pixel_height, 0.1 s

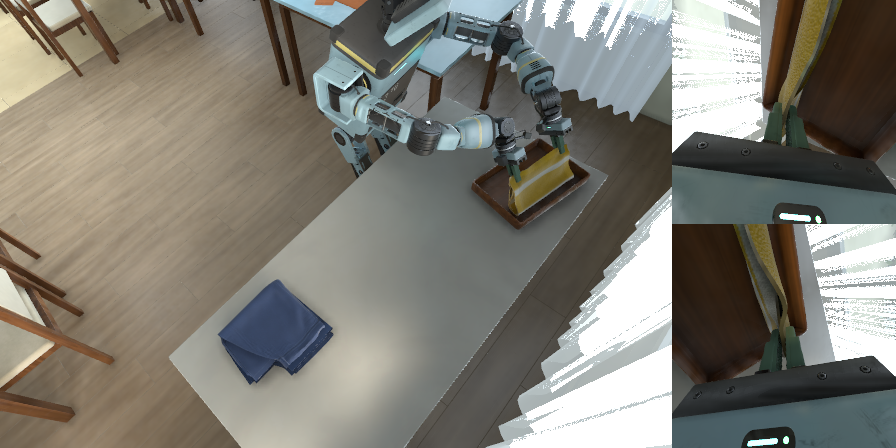R 526 1269 948, 34 80 -49, 45 -60 -66, 7. L 713 1269 1067, 33 80 -50, -45 60 66, 7. Base. Camera 1404, -9 84 53, 99 11 0

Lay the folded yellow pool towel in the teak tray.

R510177120504500503499 L554149119504500502498 B500500500
